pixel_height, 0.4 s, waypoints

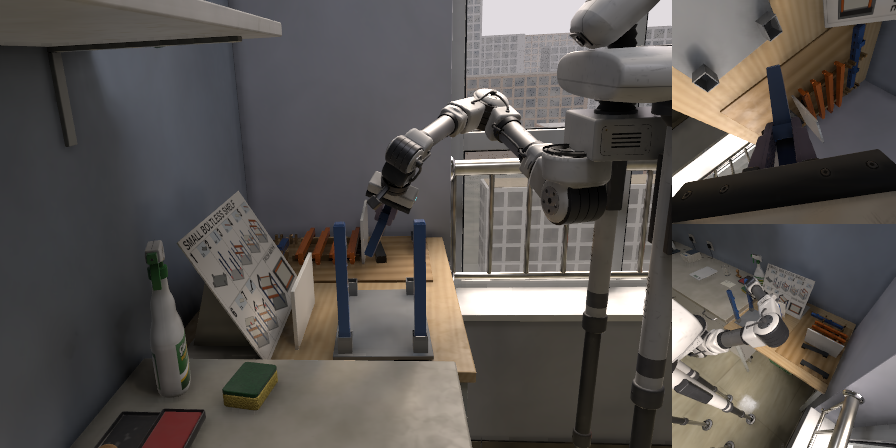R 100 379 1313, -16 79 59, -88 -38 28, 22. Base. Camera 579, -1 28 96, 100 5 0

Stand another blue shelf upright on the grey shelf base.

R408222195518482455490 B500500500
